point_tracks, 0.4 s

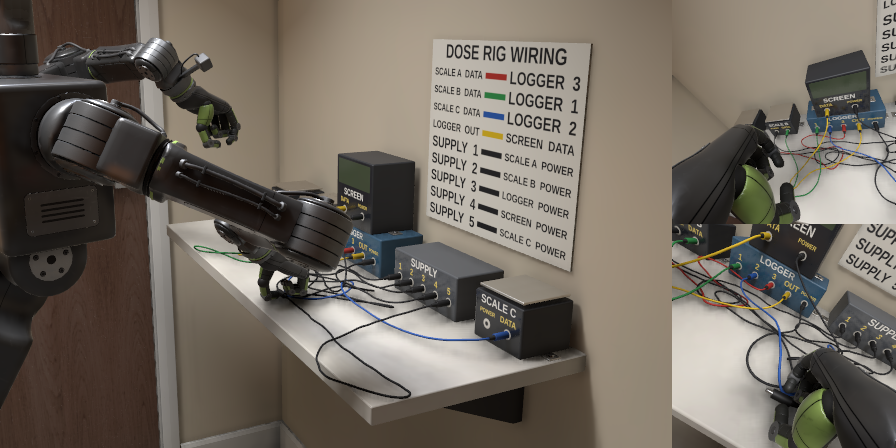R -102 146 1451, -8 89 45, 87 -17 47, 6, tips 18 32 106, 18 62 107, 7 44 74, -10 40 66, -22 39 60. L -229 -155 1533, 22 96 18, -55 28 -79, 10, tips 17 -29 106, 17 -65 108, 6 -43 74, -10 -40 66, -21 -39 59. Base. Camera 504, 1 -97 -25
0: (285.0, 244.0, 1.396)
1: (276.0, 299.7, 1.444)
2: (288.3, 296.8, 1.457)
3: (0.018, 0.032, 0.106)
4: (0.018, 0.062, 0.107)
5: (0.007, 0.044, 0.074)
6: (-0.010, 0.040, 0.066)
7: (-0.022, 0.039, 0.060)
10: (208.2, 89.2, 1.511)
11: (217.8, 148.8, 1.521)
12: (227.6, 145.9, 1.545)
13: (0.017, -0.029, 0.106)
14: (0.017, -0.065, 0.108)
15: (0.006, -0.043, 0.074)
16: (-0.010, -0.040, 0.066)
17: (-0.021, -0.039, 0.059)
base: (0.000, 0.000, 0.000)

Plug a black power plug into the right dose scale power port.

0: (285.2, 238.9, 1.394)
1: (275.4, 295.1, 1.441)
2: (289.0, 292.0, 1.455)
3: (0.017, 0.030, 0.107)
4: (0.017, 0.064, 0.108)
5: (0.007, 0.043, 0.074)
6: (-0.010, 0.040, 0.067)
7: (-0.021, 0.039, 0.060)
10: (208.3, 89.2, 1.511)
11: (217.9, 148.9, 1.521)
12: (227.7, 146.0, 1.545)
13: (0.016, -0.029, 0.106)
15: (0.006, -0.044, 0.074)
17: (-0.021, -0.039, 0.060)
